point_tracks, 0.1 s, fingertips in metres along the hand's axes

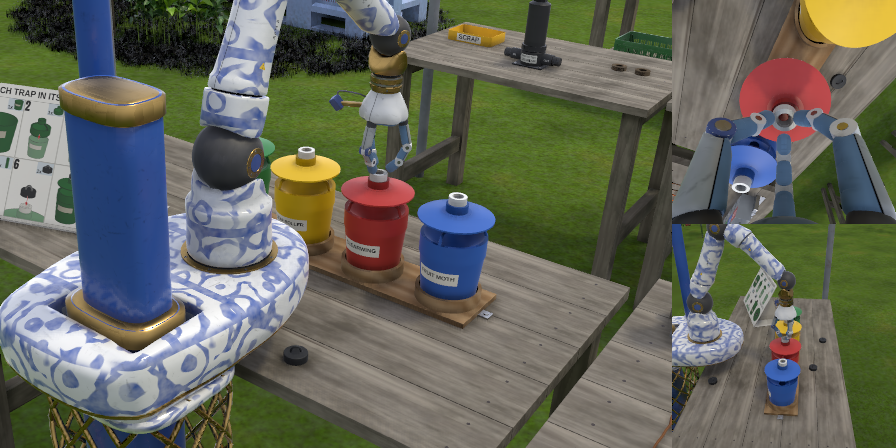R 83 -116 1674, -6 89 44, 59 -33 74, 26, tips 0 -21 146, 18 10 146, -18 11 147. Base. Camera 875, 4 -90 -44
0: (383.3, 103.1, 1.620)
1: (371.5, 165.9, 1.657)
2: (384.8, 159.3, 1.691)
3 thumb: (0.000, -0.021, 0.146)
4 index: (0.018, 0.010, 0.146)
5 middle: (-0.018, 0.011, 0.147)
base: (0.000, 0.000, 0.000)

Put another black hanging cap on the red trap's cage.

0: (384.0, 98.7, 1.626)
1: (369.4, 162.5, 1.656)
2: (387.3, 154.1, 1.701)
3 thumb: (0.000, -0.031, 0.146)
4 index: (0.027, 0.015, 0.146)
5 middle: (-0.027, 0.016, 0.147)
